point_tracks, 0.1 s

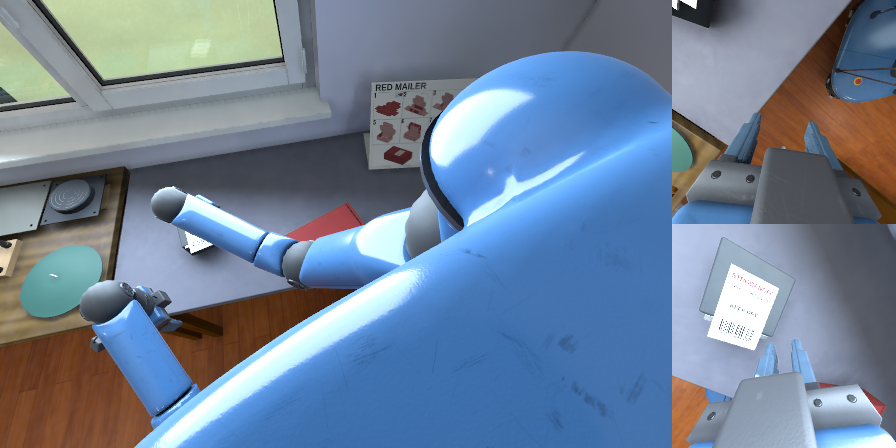R -354 -5 824, 0 17 99, 47 -87 15, 23. L -429 229 714, -6 40 92, 67 70 -26, 64. Base. Head -43 62. Camera 864, 0 -47 -88
0: (194.1, 213.3, 0.706)
1: (210.3, 227.8, 0.821)
2: (218.1, 215.1, 0.827)
10: (139.2, 307.3, 0.604)
11: (174.9, 326.2, 0.704)
12: (158.0, 300.4, 0.725)
base: (0.000, 0.000, 0.000)
head: (-0.744, 1.082)

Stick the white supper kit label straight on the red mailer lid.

0: (193.2, 222.4, 0.697)
1: (209.6, 231.5, 0.815)
2: (215.4, 218.0, 0.818)
10: (137.4, 308.4, 0.603)
11: (173.2, 327.3, 0.702)
12: (156.3, 301.4, 0.723)
head: (-0.741, 1.082)
